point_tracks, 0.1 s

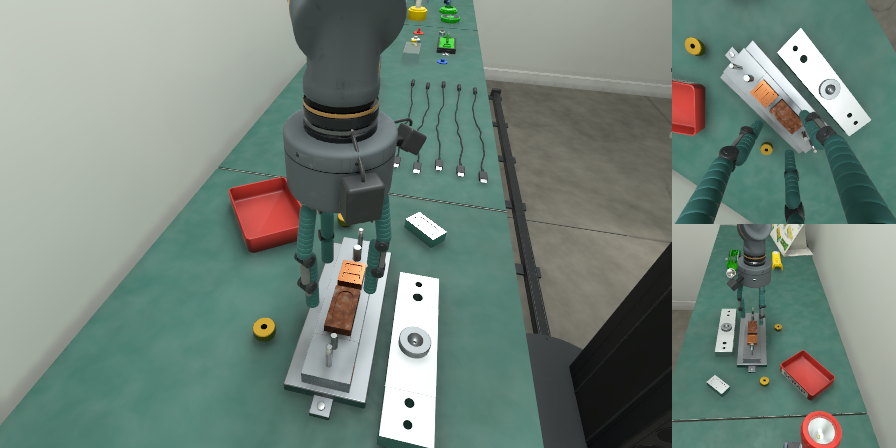R 1 63 467, -1 75 66, 97 16 -16, 66. Camera 462, 2 -75 -66
0: (337.8, 196.0, 0.388)
1: (301.6, 269.1, 0.474)
2: (371.3, 282.1, 0.460)

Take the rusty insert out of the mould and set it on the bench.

0: (338.4, 197.3, 0.388)
1: (301.7, 270.1, 0.474)
2: (371.4, 283.0, 0.461)
